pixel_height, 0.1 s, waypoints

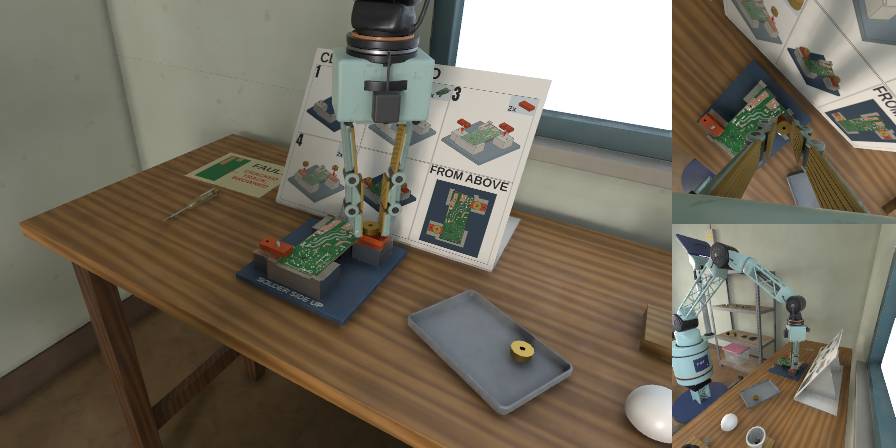R 59 360 619, 0 100 0, 100 0 9, 28. Camera 440, 1 51 86, 100 -1 0

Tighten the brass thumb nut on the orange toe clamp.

R370216082500500500508
